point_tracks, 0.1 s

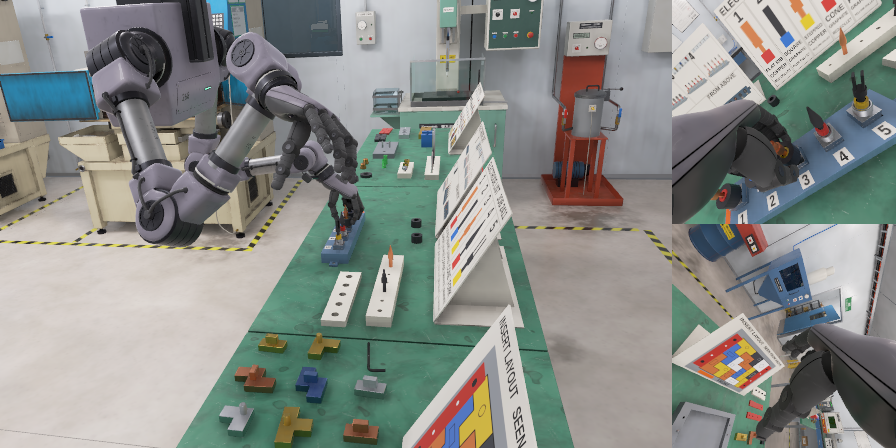R -33 -66 758, -4 98 -22, 88 -7 -47, 96, tips 15 -12 123, 26 105 124, 5 106 125, -16 106 122, -40 102 103. L 29 -15 1623, 5 93 37, -97 -4 22, 31, tips 15 -24 124, 23 -70 125, 5 -70 125, -11 -40 64, -27 -37 57. Base. Camera 666, -6 -92 -38
0: (315.6, 98.1, 0.784)
1: (277.5, 180.9, 0.785)
2: (348.1, 171.9, 0.731)
3: (0.015, -0.012, 0.123)
4: (0.026, 0.105, 0.124)
5: (0.005, 0.106, 0.125)
6: (-0.016, 0.106, 0.122)
7: (-0.040, 0.102, 0.103)
10: (342.8, 180.0, 1.580)
11: (336.2, 217.8, 1.629)
12: (352.8, 218.4, 1.618)
13: (0.015, -0.024, 0.124)
14: (0.023, -0.070, 0.125)
15: (0.005, -0.070, 0.125)
16: (-0.011, -0.040, 0.064)
17: (-0.027, -0.037, 0.057)
base: (0.000, 0.000, 0.000)

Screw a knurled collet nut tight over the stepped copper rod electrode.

0: (315.8, 98.2, 0.785)
1: (277.7, 180.9, 0.786)
2: (348.3, 172.0, 0.731)
10: (342.4, 180.2, 1.578)
11: (336.7, 218.0, 1.628)
12: (352.4, 218.1, 1.620)
13: (0.015, -0.028, 0.124)
15: (0.005, -0.071, 0.125)
16: (-0.012, -0.040, 0.067)
17: (-0.027, -0.037, 0.060)
